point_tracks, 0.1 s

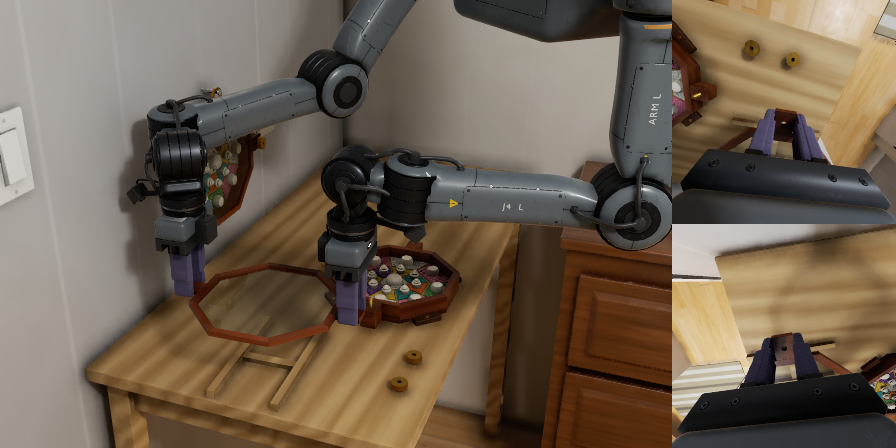R -224 90 1242, 0 91 42, 31 -40 86, 28. L 23 125 1168, 0 91 41, -31 39 -87, 28. Base. Camera 719, 0 -91 -42
0: (183.3, 210.2, 1.191)
1: (182.0, 288.6, 1.221)
2: (196.5, 274.3, 1.262)
10: (351.4, 234.0, 1.119)
11: (346.1, 317.1, 1.147)
12: (355.8, 301.2, 1.188)
base: (0.000, 0.000, 0.000)

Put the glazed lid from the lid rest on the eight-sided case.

0: (183.8, 207.1, 1.189)
1: (186.8, 281.7, 1.231)
2: (192.9, 275.7, 1.248)
10: (350.8, 230.0, 1.116)
11: (348.1, 308.7, 1.157)
12: (352.3, 301.9, 1.175)
